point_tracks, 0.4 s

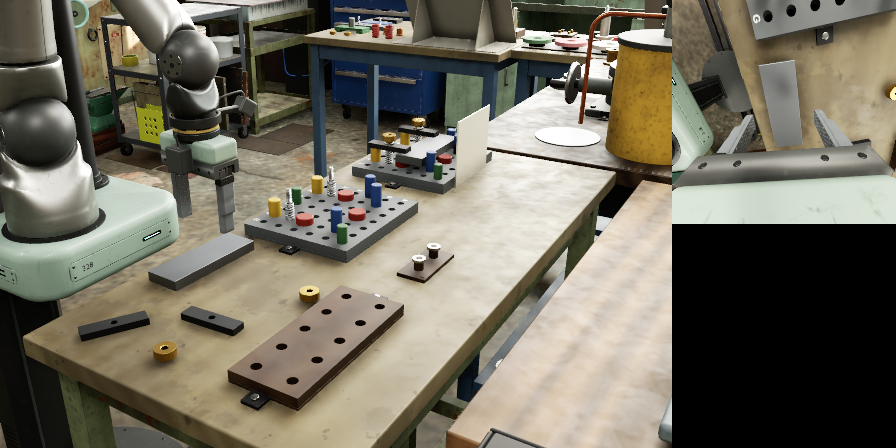R -188 -12 1046, 2 91 41, 77 24 -58, 80. Base. Camera 483, -2 -91 -40
0: (196.0, 134.6, 0.997)
1: (181.4, 206.9, 1.075)
2: (228.1, 223.4, 1.016)
base: (0.000, 0.000, 0.000)

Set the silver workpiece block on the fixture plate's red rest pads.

0: (192.8, 153.0, 1.001)
1: (177.1, 224.5, 1.077)
2: (226.2, 240.4, 1.022)
